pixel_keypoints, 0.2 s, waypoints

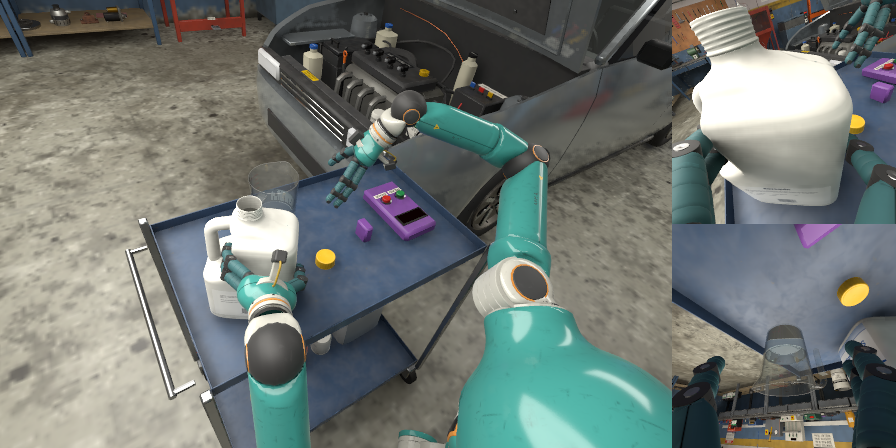R -5 -106 853, -66 55 52, 4 71 -70, 126, tips 0 -75 145, 12 74 146, -12 74 146. L -132 67 642, -25 -38 89, 91 23 36, 111, tips 0 70 143, 12 -62 147, -12 -54 147. Camera 676, 10 -70 -70

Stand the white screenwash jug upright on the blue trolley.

R532383499496406497498460503t500500500i500500500m500500500 L432618491456572490393551498t500453500i500530502m500534496
